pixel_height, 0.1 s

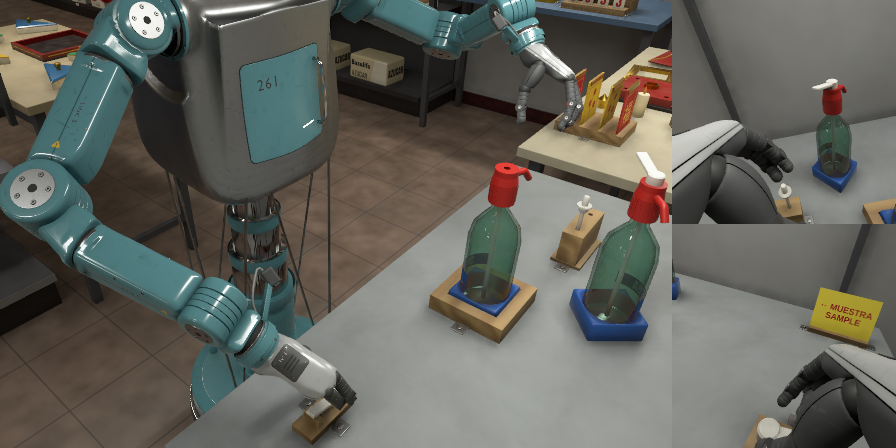R -7 646 536, 34 87 37, 74 0 -67, 23, tips 15 20 125, 16 73 125, 6 43 74. L 374 408 946, -21 87 -45, -90 0 44, 55, tips 16 -12 125, 24 -82 126, 6 -82 125. Base. Camera 690, 0 56 83, 100 1 0

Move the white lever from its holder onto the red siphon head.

R333392030500500501501t500501500i499500500m500500500 L541119282500500500501t500500500i500499500m500500500 B500500500
